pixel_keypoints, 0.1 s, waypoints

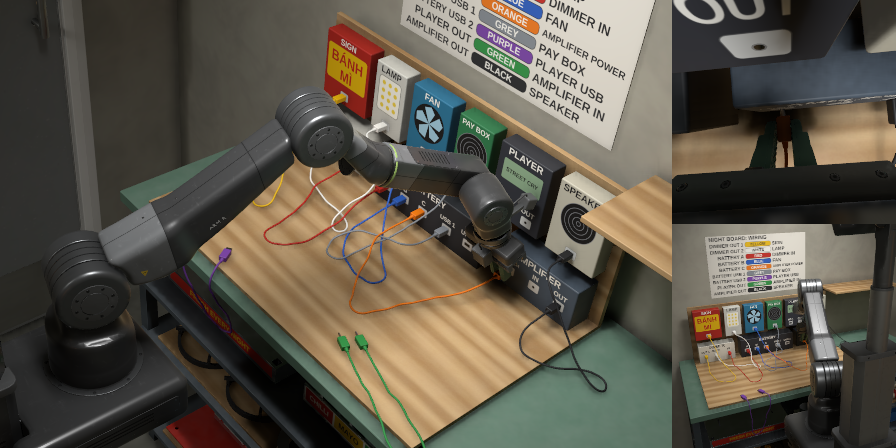R 318 89 1987, 23 57 79, 64 52 -57, 15. Base. Camera 1357, 7 -78 -63

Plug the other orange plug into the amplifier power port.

R659512503663559501670568505 B500500500
